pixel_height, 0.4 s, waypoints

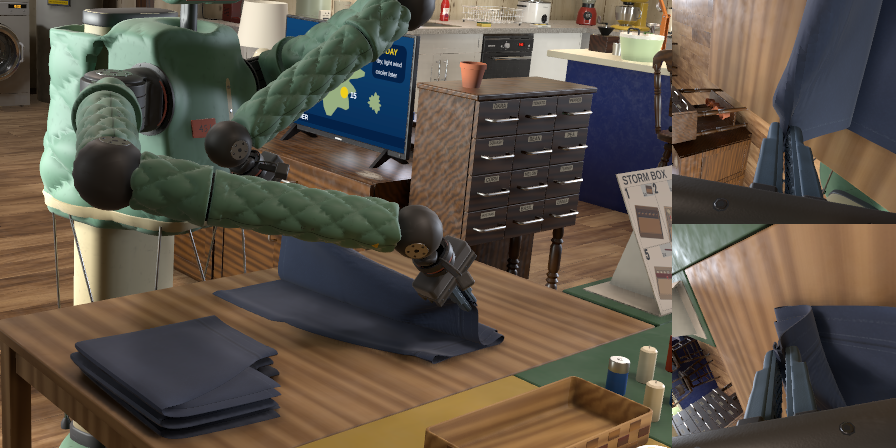R 272 601 1716, 53 71 47, -53 71 -47, 6. L -64 533 1997, 54 71 46, -53 71 -46, 4. Base. Camera 694, 2 27 96, 100 -7 0

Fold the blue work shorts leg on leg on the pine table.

R478282121500500500499 L306182213500500500501 B500500500
